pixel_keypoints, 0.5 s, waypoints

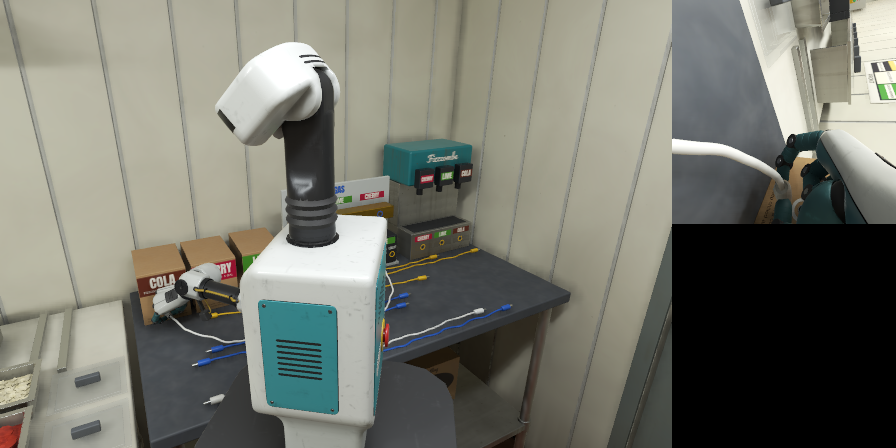R -513 279 1314, -29 51 81, -89 16 -42, 2, tips 16 34 106, 26 58 107, 6 45 62, -10 43 56, -22 42 51. Base. Camera 753, 0 -94 -35

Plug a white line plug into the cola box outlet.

R332615495336635494331636497t503507497i494491495m500500500r500500500l501499500 B500500500
